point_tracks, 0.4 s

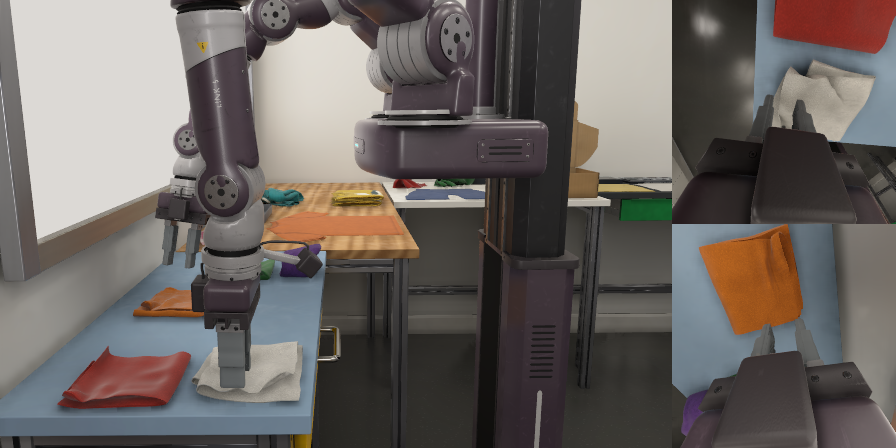R -295 68 1064, -13 99 2, -99 -14 8, 32. L -121 174 679, -2 97 25, 1 -25 97, 30. Base. Camera 1136, -1 -98 -19
0: (186.4, 195.8, 1.061)
1: (191.5, 260.9, 1.062)
2: (165.1, 257.1, 1.066)
10: (232.5, 273.4, 0.649)
11: (238.3, 357.6, 0.703)
12: (231.0, 378.3, 0.655)
base: (0.000, 0.000, 0.000)

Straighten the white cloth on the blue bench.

0: (186.6, 195.8, 1.062)
1: (191.7, 260.8, 1.063)
2: (165.2, 257.0, 1.067)
10: (231.8, 275.7, 0.648)
11: (238.0, 360.0, 0.702)
12: (230.3, 380.8, 0.654)
